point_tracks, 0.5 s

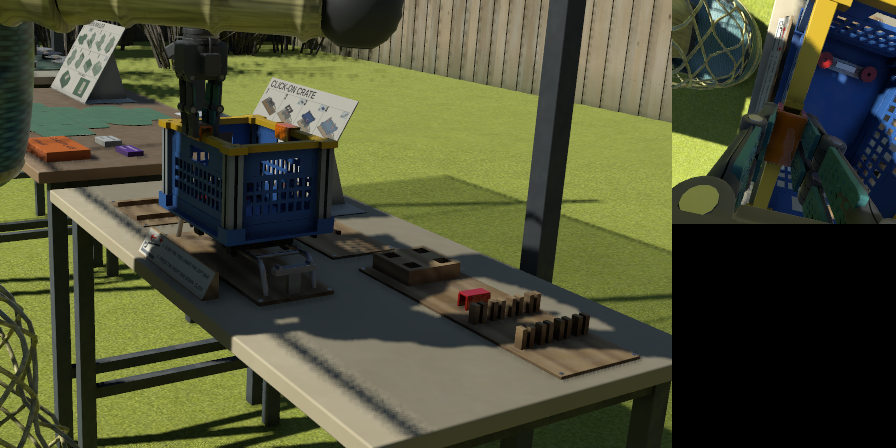R -241 -175 1640, -5 96 26, 84 -10 54, 25. Base. Camera 562, 5 -96 -27
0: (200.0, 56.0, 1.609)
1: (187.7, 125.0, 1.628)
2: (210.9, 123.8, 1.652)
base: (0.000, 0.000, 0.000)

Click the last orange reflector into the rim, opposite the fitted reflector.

0: (200.6, 63.1, 1.613)
1: (194.6, 131.4, 1.639)
2: (205.0, 130.9, 1.649)
